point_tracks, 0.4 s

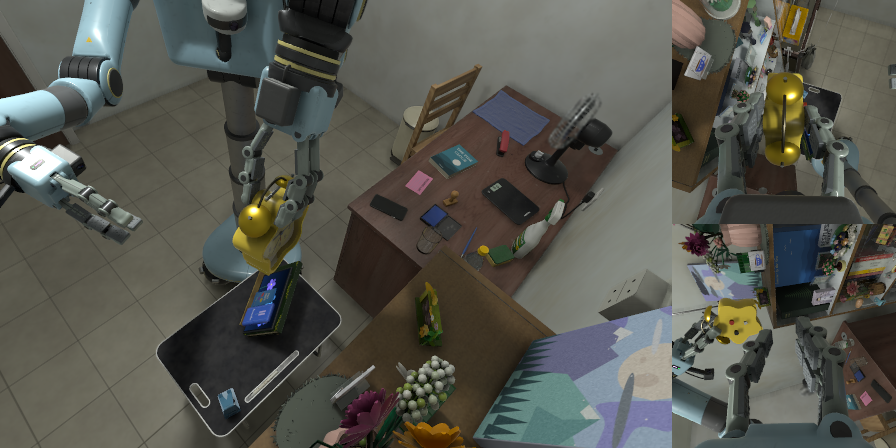R -297 1 507, 84 53 10, -35 40 85, 26. L -77 -22 420, -31 86 42, -87 -43 24, 42. Camera 1898, 12 -56 -82
0: (46.2, 177.2, 0.495)
1: (121.9, 216.9, 0.487)
2: (126.7, 229.8, 0.526)
10: (295.5, 101.8, 0.370)
11: (247.3, 193.4, 0.427)
12: (291.0, 215.3, 0.413)

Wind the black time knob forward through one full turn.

0: (43.8, 166.1, 0.474)
1: (123.6, 199.1, 0.461)
2: (127.2, 219.5, 0.496)
10: (209.9, 117.1, 0.378)
11: (166.3, 204.5, 0.427)
12: (204.5, 223.6, 0.423)
